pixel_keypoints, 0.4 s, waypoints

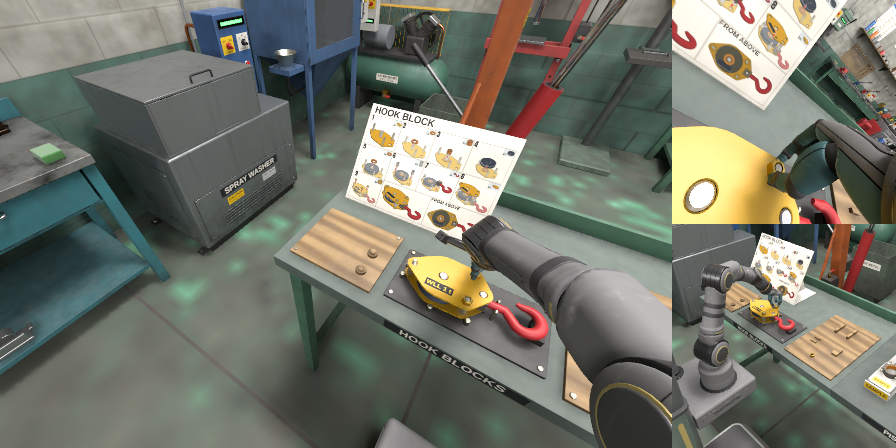R 320 110 645, -2 72 69, 80 -41 44, 5, tips 11 27 104, 13 52 105, 6 38 53. Base. Camera 589, 0 -72 -70

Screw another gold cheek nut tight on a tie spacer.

R660517500635571509643571491t508532484i506470483m500500500
